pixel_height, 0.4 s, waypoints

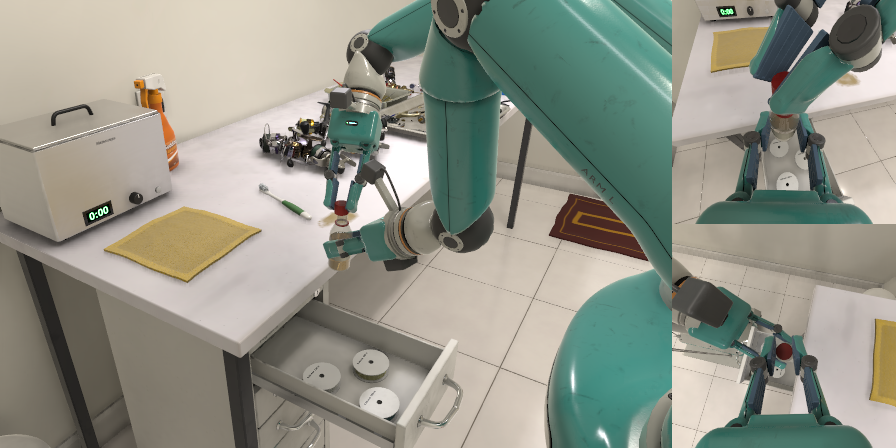R 8 333 697, -19 79 -59, -96 -1 30, 20. L 12 407 695, -59 50 63, 73 1 68, 33. Camera 724, 0 47 88, 100 0 0

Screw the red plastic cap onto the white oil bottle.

R339201389500500500492 L343242318500500500490
